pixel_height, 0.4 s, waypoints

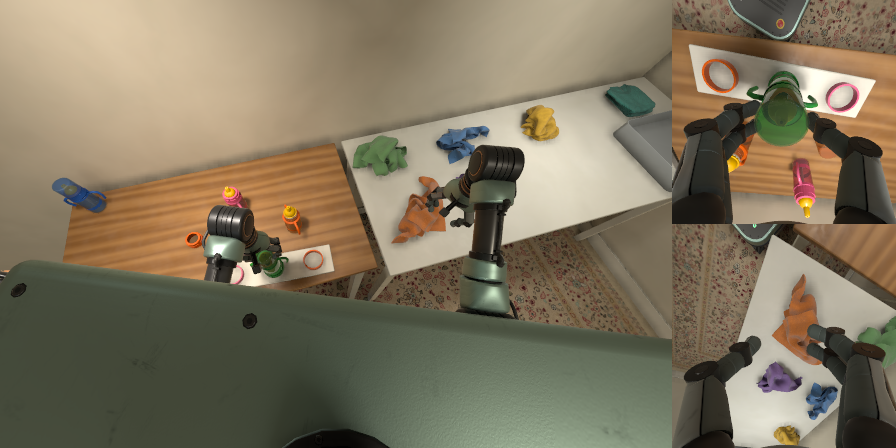R 295 627 321, -1 100 7, -69 -6 72, 51, tips 0 -35 145, 12 33 146, -12 34 146. L -211 710 231, 0 100 3, -95 1 -31, 46, tips 0 31 144, 12 -33 146, -12 -32 146. Base. Camera 874, 0 91 42, 100 0 0

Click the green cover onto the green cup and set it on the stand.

R443213248500500500501t500500500i500500500m500500500 L262255155498500500485t500463484i500531490m500531490 B500500500
